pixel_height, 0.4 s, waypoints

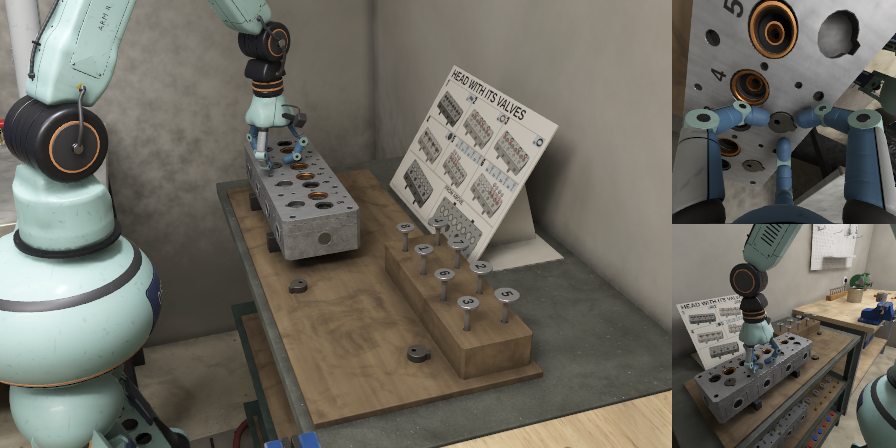R -147 553 1354, -1 100 0, -97 -1 -25, 34, tips 0 -26 132, 20 12 131, -22 12 132. Base. Camera 681, -2 45 89, 100 4 0

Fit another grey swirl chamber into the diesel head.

R272157143500500500501t500500500i502501501m500500500 B499500500
